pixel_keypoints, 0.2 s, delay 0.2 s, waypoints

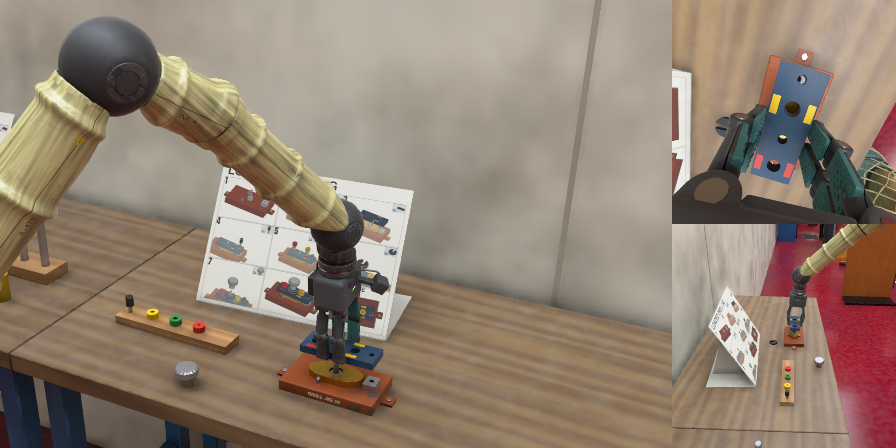R 4 205 1432, 1 88 47, -42 43 -80, 50. Base. Camera 875, 2 -91 -41

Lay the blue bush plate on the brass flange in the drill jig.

R502586500510659497495688502 B500500501
